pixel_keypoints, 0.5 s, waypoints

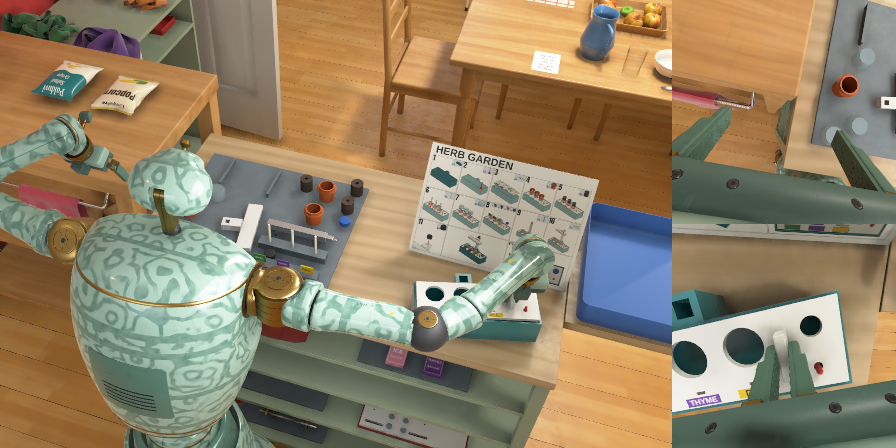R 419 174 1647, 0 52 86, 100 4 -2, 11. L -588 -134 1745, 12 33 94, 95 24 -21, 110. Base. Camera 1391, 2 -70 -72

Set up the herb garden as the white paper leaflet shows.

R685573504669610502677611502 L246390500 B500500500
